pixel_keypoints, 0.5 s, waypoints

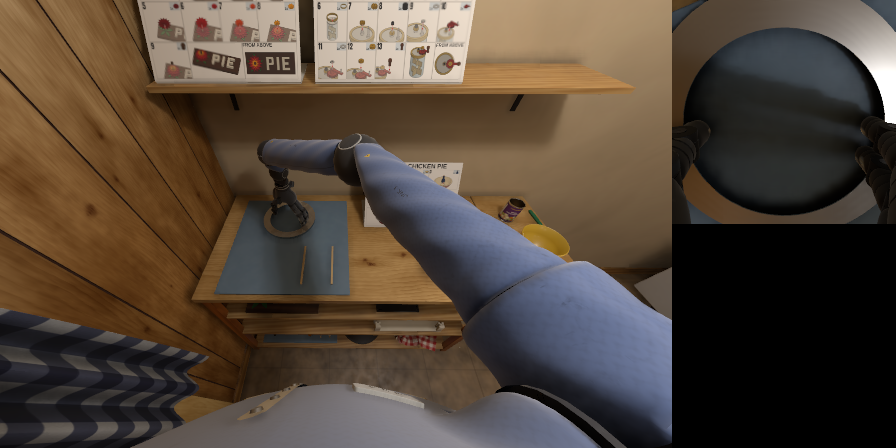R -227 -39 1106, 0 65 76, 92 30 -26, 141, tips 0 -82 179, 15 82 180, -15 82 180. Base. Head 0 49. Camera 839, 0 -66 -75

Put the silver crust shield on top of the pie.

R448459501438480503468495499t500485494i500511496m500511496 B500500500 E500500
